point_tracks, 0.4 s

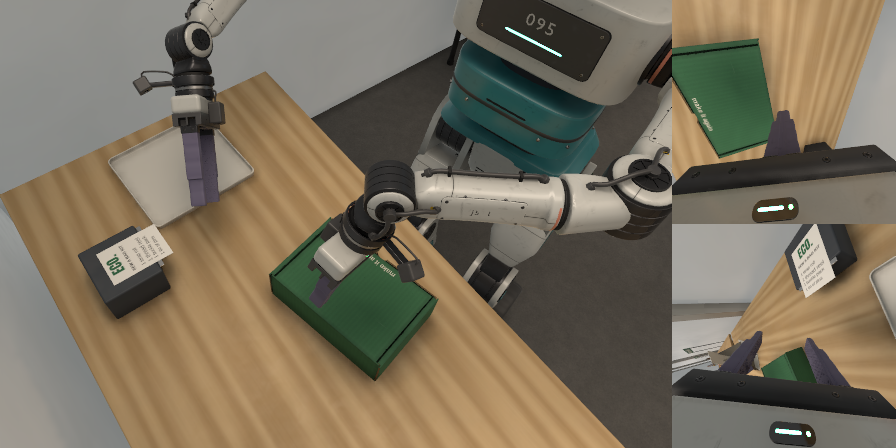R -225 -46 932, 8 99 11, 2 -11 99, 80. L -25 114 845, -35 59 73, -60 45 -66, 0. Base. Camera 947, 4 -53 -85
0: (197.1, 126.0, 0.918)
1: (196.8, 198.1, 0.882)
2: (211.6, 194.5, 0.981)
10: (347.1, 253.4, 0.757)
11: (315.0, 299.0, 0.838)
12: (322.9, 292.1, 0.851)
base: (0.000, 0.000, 0.000)

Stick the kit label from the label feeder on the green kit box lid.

0: (176.7, 130.7, 0.956)
1: (153.2, 198.1, 0.918)
2: (190.9, 198.5, 1.010)
10: (347.1, 253.4, 0.758)
11: (315.0, 299.1, 0.838)
12: (323.0, 292.1, 0.851)
